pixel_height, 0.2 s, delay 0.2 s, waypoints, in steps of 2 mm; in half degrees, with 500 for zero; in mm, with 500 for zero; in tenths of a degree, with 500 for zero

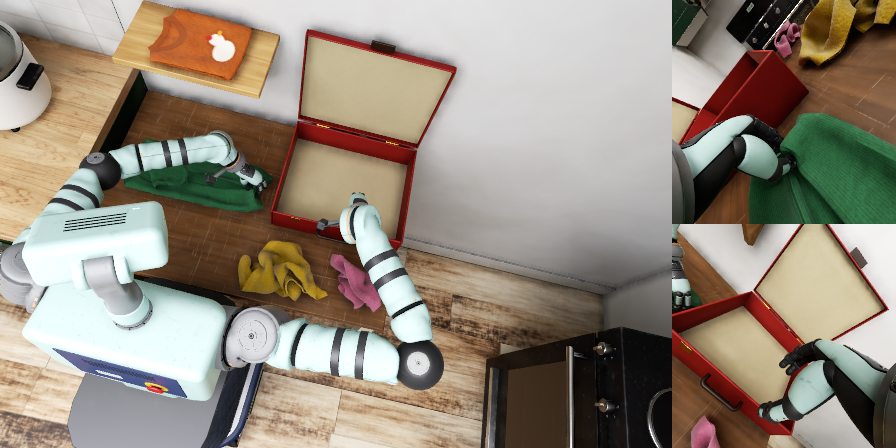R 162 993 439, 0 100 -1, 23 1 97, 52, tips 12 7 105, 18 72 105, 3 72 105. L -101 1222 612, 0 100 0, -97 0 23, 0, tips 13 -35 103, 18 -48 105, 3 -47 104. Base. Camera 2036, 11 92 38, 99 -12 0

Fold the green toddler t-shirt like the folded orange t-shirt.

R351215521500500500499t500501500i500500500m500500500 L249185419501500501500t503475487i498519491m501509496 B500500500
